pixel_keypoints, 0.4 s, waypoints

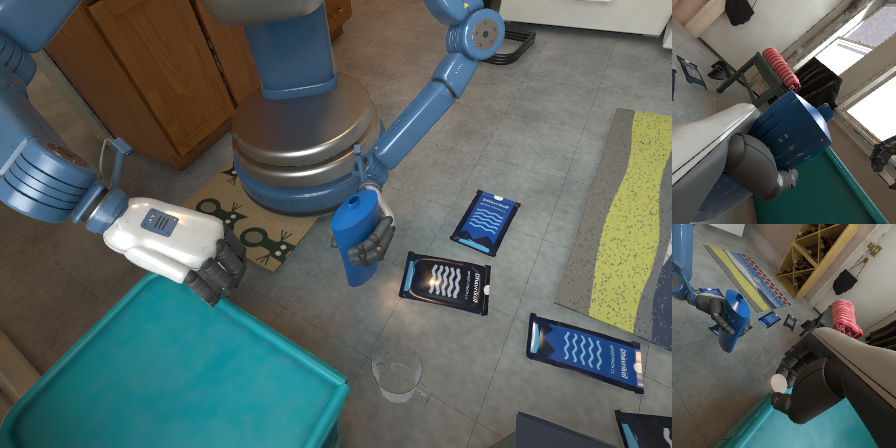R -206 84 623, 13 60 79, 98 6 -20, 24, tips 21 42 176, 31 92 179, 6 81 178, -17 80 173, -40 83 155. L 23 53 815, -66 65 -39, -74 -44 52, 29, tips 21 -40 176, 30 -91 177, 6 -91 177, -18 -91 172, -39 -96 154. Camera 1009, -14 -61 -78

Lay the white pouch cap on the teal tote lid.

R309552465341602471353612468t506537486i498474490m501490495r500500500l500500500 L540484499503527495515538505t501467489i499518494m501506498r501506498l500501500
